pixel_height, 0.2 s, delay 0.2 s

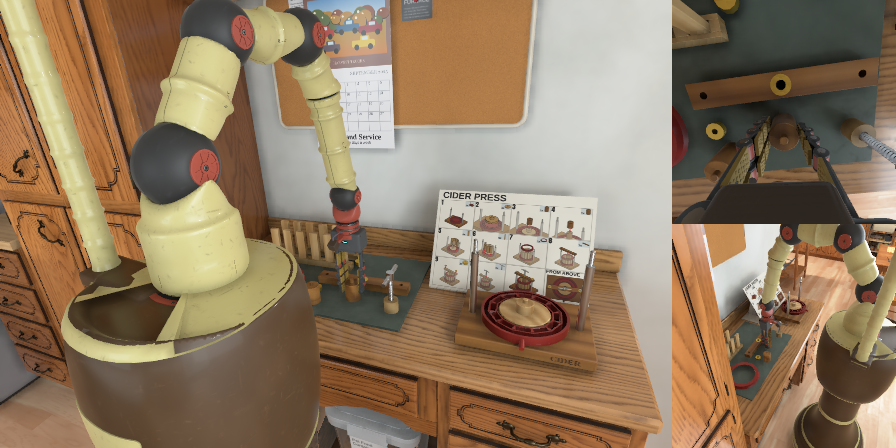R -9 643 1046, 0 100 0, 87 0 -49, 42. Base. Camera 699, -4 39 92, 100 9 0

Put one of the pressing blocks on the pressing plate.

R351277075500500500489 B500500500
